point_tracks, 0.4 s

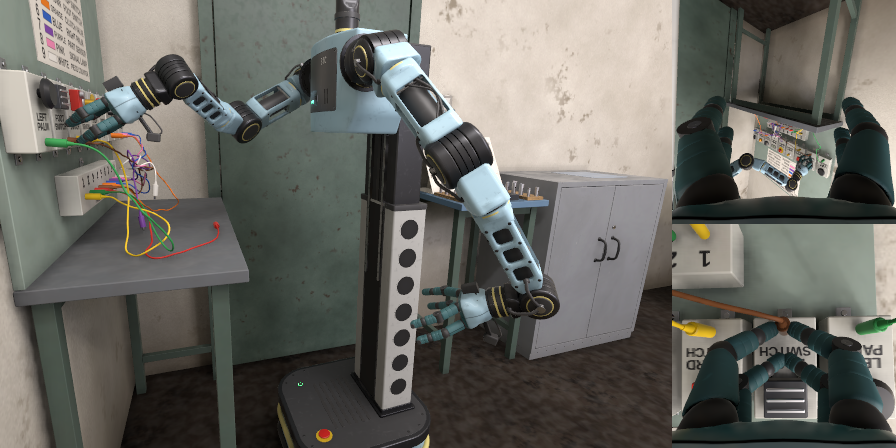R -513 -185 764, -83 54 -15, 31 22 -92, 7, tips 18 -12 129, 19 10 129, -19 5 127, -19 -4 127. L 192 193 822, -85 27 46, -37 33 -87, 112, tips 19 66 131, 19 -66 131, -19 -66 131, -19 66 131. Base. Camera 1101, 2 -97 -24
0: (132.2, 100.3, 0.782)
1: (79.5, 130.0, 0.776)
2: (75.5, 129.9, 0.752)
3: (0.018, -0.012, 0.129)
4: (0.019, 0.010, 0.129)
5: (-0.019, 0.005, 0.127)
6: (-0.019, -0.004, 0.127)
10: (481.8, 303.5, 0.766)
11: (419.1, 330.8, 0.764)
12: (429.3, 297.7, 0.879)
13: (0.019, 0.066, 0.131)
14: (0.019, -0.066, 0.131)
15: (-0.019, -0.066, 0.131)
16: (-0.019, 0.066, 0.131)
base: (0.000, 0.000, 0.000)

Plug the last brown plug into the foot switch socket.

0: (131.2, 102.0, 0.782)
1: (76.2, 129.3, 0.771)
2: (73.1, 129.2, 0.752)
3: (0.019, 0.012, 0.116)
4: (0.020, -0.022, 0.108)
5: (-0.019, -0.022, 0.108)
6: (-0.019, 0.022, 0.108)
10: (481.8, 303.7, 0.766)
11: (419.0, 331.0, 0.764)
12: (429.2, 297.9, 0.879)
